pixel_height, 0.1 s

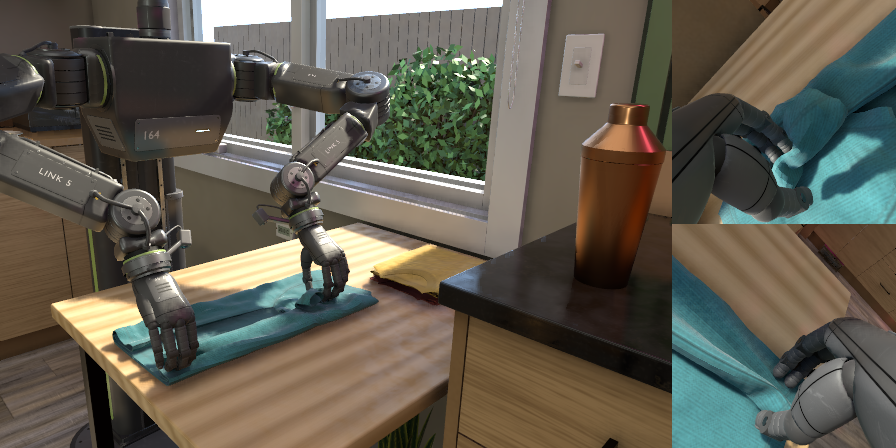R -220 394 673, -6 100 7, 69 9 -72, 30, tips 13 18 105, 18 61 106, 3 61 106, -11 61 102, -23 62 92. L -26 392 892, -4 100 5, -70 -6 72, 31, tips 13 -18 104, 18 -61 105, 3 -61 105, -11 -61 102, -23 -63 91. Base. Camera 421, 1 28 96, 100 -2 0

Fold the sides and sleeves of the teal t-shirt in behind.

R174351025501500501501t500500500i500500500m500500500r500500500l500500500 L314289028500500500500t500500500i500500500m500500500r500500500l500500500 B500500500
